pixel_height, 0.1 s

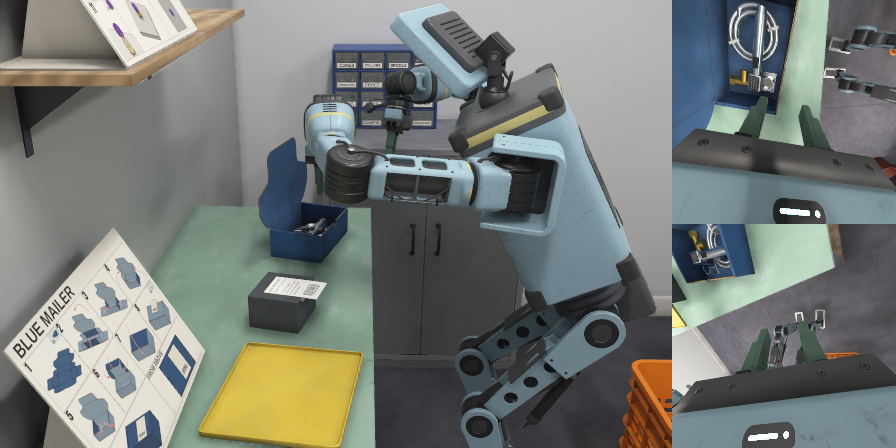R 150 570 1948, -16 90 -41, 18 43 88, 40. L -16 578 1664, 2 100 6, 94 0 -35, 45. Base. Camera 751, 0 37 93, 100 0 0

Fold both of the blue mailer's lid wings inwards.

R373154183501472518500 L312189186515499495494 B500500500
